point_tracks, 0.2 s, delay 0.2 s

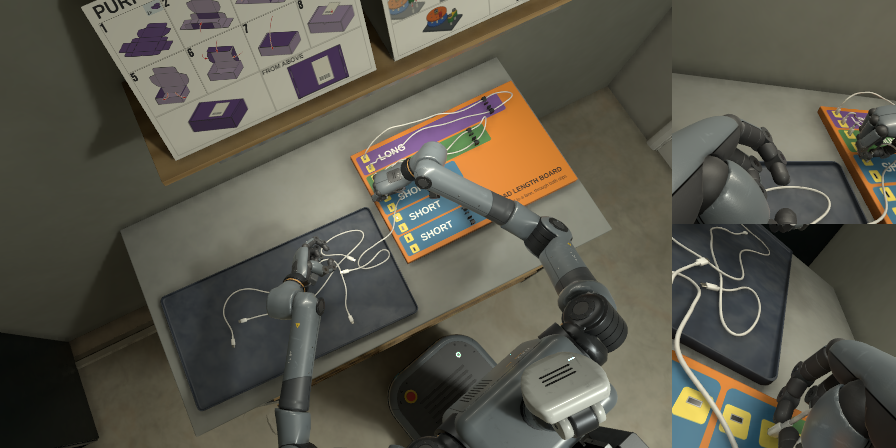R 141 -82 1560, -5 28 96, -98 18 -10, 0, tips 14 35 107, 24 50 110, 6 45 63, -14 43 56. L -16 84 1427, 76 -7 65, 45 78 -44, 9, tips 17 -28 108, 26 -64 109, 6 -44 75, -13 -40 67. Base. Camera 1508, -5 -29 -96
0: (389.3, 180.3, 1.445)
1: (386.6, 194.3, 1.561)
2: (379.9, 195.5, 1.559)
3: (0.014, 0.035, 0.107)
4: (0.024, 0.050, 0.110)
5: (0.006, 0.045, 0.063)
6: (-0.014, 0.043, 0.056)
10: (292.7, 259.6, 1.349)
11: (331.5, 258.8, 1.420)
12: (326.6, 249.9, 1.433)
13: (0.017, -0.028, 0.108)
14: (0.026, -0.064, 0.109)
15: (0.006, -0.044, 0.075)
16: (-0.013, -0.040, 0.067)
base: (0.000, 0.000, 0.000)

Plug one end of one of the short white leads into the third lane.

0: (388.8, 180.1, 1.447)
1: (386.6, 194.5, 1.563)
2: (380.0, 195.6, 1.561)
3: (0.021, 0.057, 0.095)
4: (0.023, 0.030, 0.093)
6: (-0.013, 0.043, 0.056)
10: (292.5, 259.0, 1.351)
11: (331.3, 258.3, 1.422)
12: (326.4, 249.4, 1.435)
13: (0.017, -0.029, 0.108)
15: (0.006, -0.044, 0.074)
16: (-0.013, -0.040, 0.066)
